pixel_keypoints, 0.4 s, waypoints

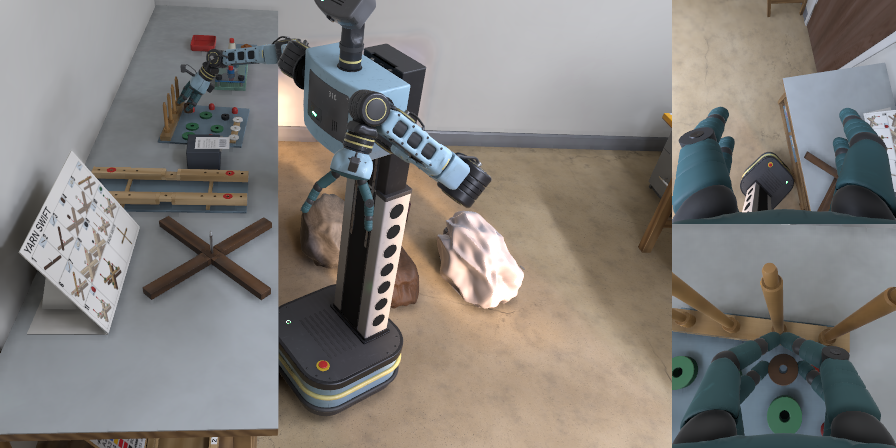R -572 -459 2357, -65 64 40, -14 -62 77, 0, tips 19 -10 129, 19 3 129, -19 22 131, -19 -24 131. L 4 -20 1264, -28 94 19, -96 -27 -3, 112, tips 19 66 131, 19 -66 131, -19 -66 131, -19 66 131. Base. Camera 1196, 7 -79 -61

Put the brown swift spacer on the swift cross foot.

R367274492349311492349308492t500500500i500499500m500494499r500506499 L517399500470470500532497500 B500500500
